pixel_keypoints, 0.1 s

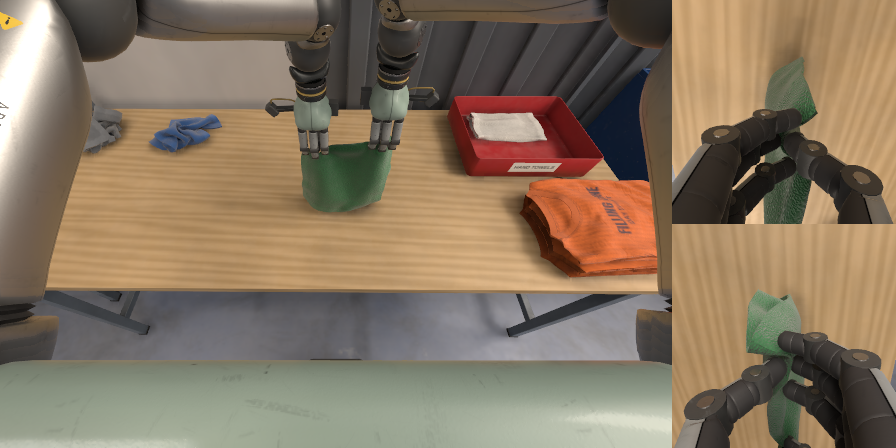R 106 -194 644, -1 53 85, -1 85 -53, 2, tips 0 -7 143, 23 5 144, 0 13 147, -23 5 145. L -49 -180 665, 0 53 85, 1 -85 53, 1, tips 0 9 145, 23 4 143, 0 -9 148, -23 5 144. Base. Head 0 57. Camera 1493, 0 -54 -84

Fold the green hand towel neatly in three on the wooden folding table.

R552326509543388506544395512t500508496i500499500m500491496r500498499 L476340509479400506479406512t500486493i500500500m500514495r500502499 B500500500
